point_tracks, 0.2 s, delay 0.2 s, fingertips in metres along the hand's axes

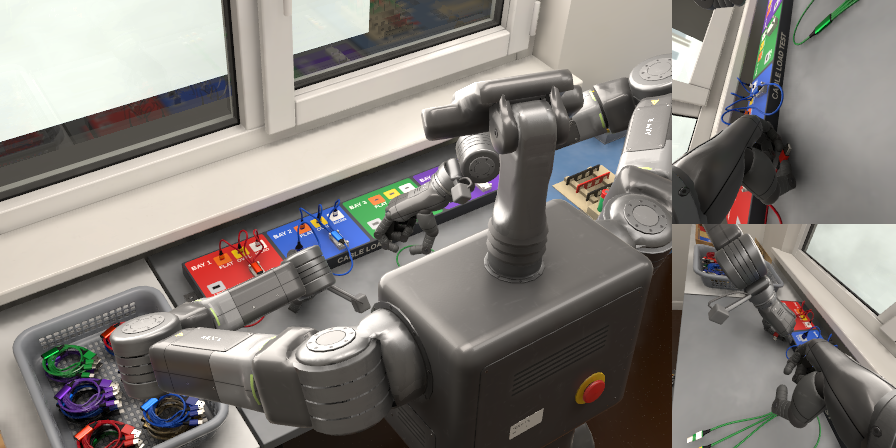R 119 53 1533, -6 89 46, -98 -14 14, 8, tips 17 31 106, 18 64 108, 6 43 74, -10 40 66, -22 39 59. L -69 136 1595, -36 61 71, -31 64 -71, 5, tips 17 -31 106, 18 -60 107, 6 -43 73, -10 -40 65, -22 -39 59. Base. Camera 1160, 0 -75 -67
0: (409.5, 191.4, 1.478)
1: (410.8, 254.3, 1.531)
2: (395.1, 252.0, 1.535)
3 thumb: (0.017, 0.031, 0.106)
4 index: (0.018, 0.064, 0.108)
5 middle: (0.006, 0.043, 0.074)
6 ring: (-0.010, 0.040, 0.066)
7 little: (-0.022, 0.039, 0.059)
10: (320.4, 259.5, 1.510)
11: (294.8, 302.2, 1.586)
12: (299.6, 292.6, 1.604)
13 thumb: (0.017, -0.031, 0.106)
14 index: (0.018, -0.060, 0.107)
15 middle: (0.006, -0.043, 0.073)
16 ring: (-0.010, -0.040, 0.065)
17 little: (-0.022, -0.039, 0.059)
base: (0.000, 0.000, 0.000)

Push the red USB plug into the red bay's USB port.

0: (409.5, 191.3, 1.478)
1: (410.7, 254.3, 1.531)
2: (395.2, 252.0, 1.535)
3 thumb: (0.017, 0.030, 0.107)
4 index: (0.018, 0.063, 0.108)
5 middle: (0.006, 0.043, 0.075)
6 ring: (-0.010, 0.041, 0.065)
7 little: (-0.021, 0.039, 0.059)
10: (330.6, 262.3, 1.477)
11: (304.8, 303.6, 1.557)
12: (309.3, 296.0, 1.571)
13 thumb: (0.018, -0.038, 0.104)
14 index: (0.019, -0.055, 0.106)
15 middle: (0.006, -0.043, 0.069)
16 ring: (-0.010, -0.040, 0.061)
17 little: (-0.020, -0.040, 0.055)
